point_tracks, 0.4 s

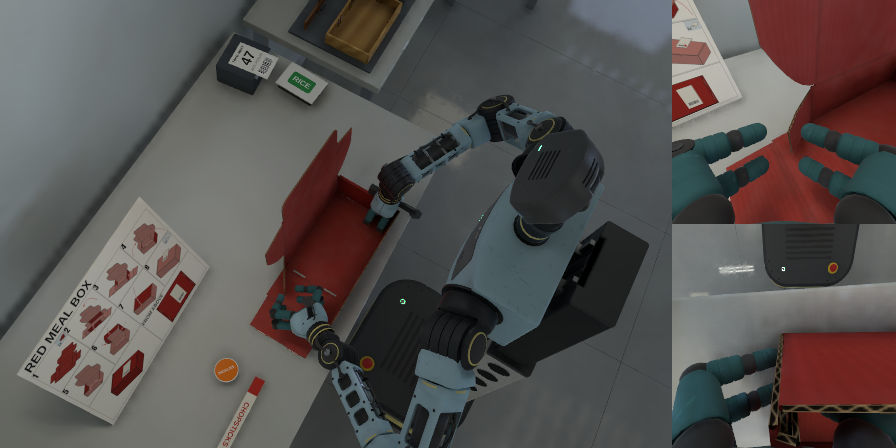R 119 -25 1749, -9 36 93, -52 78 -35, 6, tips 19 -10 108, 19 12 107, -19 12 107, -19 -9 106. L -115 165 1558, -54 -54 65, 84 -40 37, 29, tips 19 22 109, 19 -23 109, -19 -22 109, -19 22 109. Base. Camera 1594, 11 -37 -92
0: (388.1, 195.6, 1.638)
1: (382.8, 209.8, 1.754)
2: (377.9, 217.5, 1.744)
3: (0.019, -0.010, 0.108)
4: (0.019, 0.012, 0.107)
5: (-0.019, 0.012, 0.107)
6: (-0.019, -0.009, 0.106)
10: (312.7, 325.9, 1.480)
11: (295.0, 288.7, 1.566)
12: (277.0, 297.9, 1.549)
13: (0.019, 0.022, 0.109)
14: (0.019, -0.023, 0.109)
15: (-0.019, -0.022, 0.109)
16: (-0.019, 0.022, 0.109)
base: (0.000, 0.000, 0.000)

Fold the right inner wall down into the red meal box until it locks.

0: (385.9, 199.8, 1.647)
1: (382.4, 211.8, 1.765)
2: (377.6, 219.4, 1.757)
3: (0.019, -0.011, 0.108)
4: (0.019, 0.010, 0.107)
5: (-0.019, 0.011, 0.107)
6: (-0.019, -0.010, 0.107)
10: (312.2, 325.7, 1.480)
11: (294.6, 288.6, 1.567)
12: (276.6, 297.8, 1.549)
14: (0.019, -0.022, 0.109)
15: (-0.019, -0.022, 0.108)
16: (-0.019, 0.022, 0.108)
